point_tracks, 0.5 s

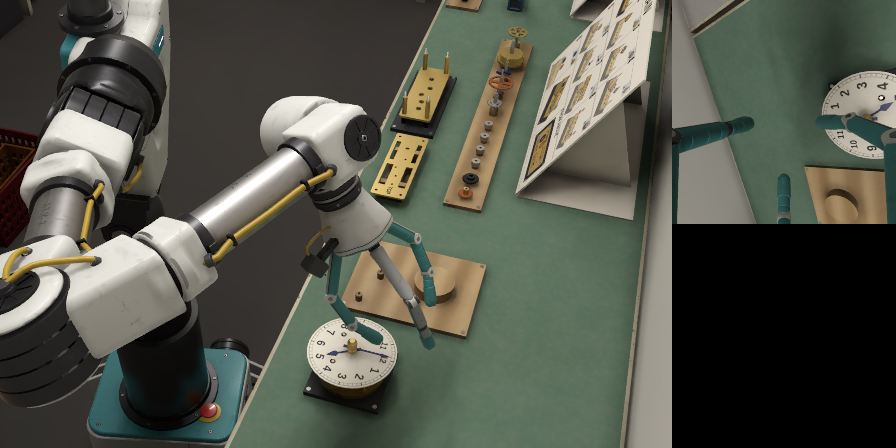R 93 126 1105, 44 77 46, -37 -32 87, 78, tips 0 -44 199, 40 23 199, -40 23 199. Camera 983, 0 -73 -68
0: (369.5, 251.0, 1.050)
1: (428.5, 341.7, 1.062)
2: (393.3, 308.6, 1.148)
3: (0.000, -0.044, 0.199)
4: (0.040, 0.023, 0.199)
5: (-0.040, 0.023, 0.199)

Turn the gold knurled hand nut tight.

0: (396.4, 257.7, 1.040)
1: (494.6, 315.0, 1.024)
2: (442.2, 332.1, 1.105)
3: (0.000, -0.046, 0.199)
